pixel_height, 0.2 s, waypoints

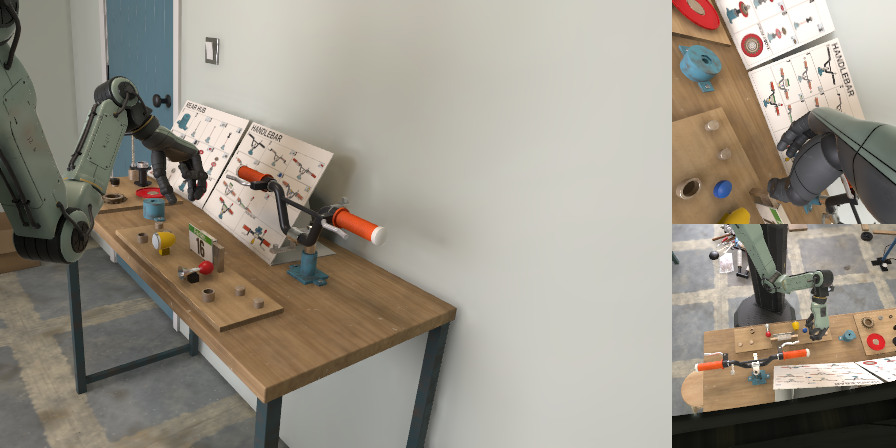R -327 369 1147, 32 91 -26, 55 4 83, 46, tips 19 24 148, 31 89 150, 8 89 150, -13 48 79. Base. Camera 498, 4 33 94, 99 -11 0

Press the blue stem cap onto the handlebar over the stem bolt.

R173201115516505517500t500499500i500500500m500501499r500501499 B500500500
